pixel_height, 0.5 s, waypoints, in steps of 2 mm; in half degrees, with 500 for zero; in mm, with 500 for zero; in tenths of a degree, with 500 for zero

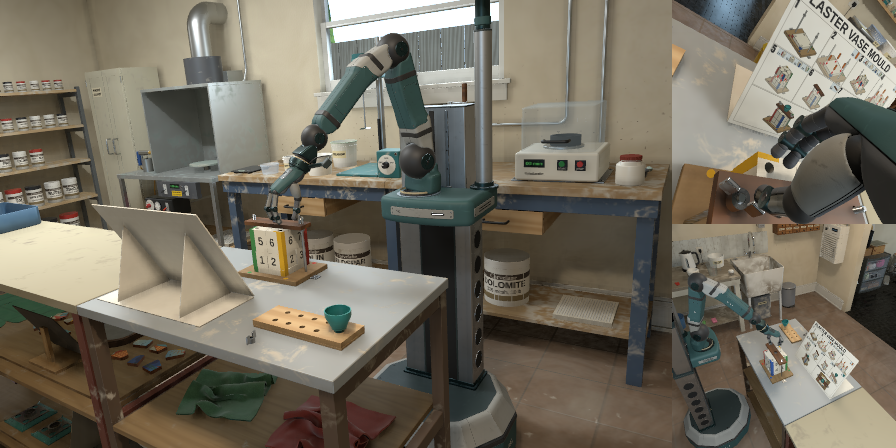R -166 347 1418, 0 100 0, -89 0 -46, 31, tips 18 27 124, 24 73 126, 6 74 125. Base. Camera 1346, -2 26 97, 100 8 0

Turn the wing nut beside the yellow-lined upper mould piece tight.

R297217499500492500508t494492501i500500500m500500500 B500500500
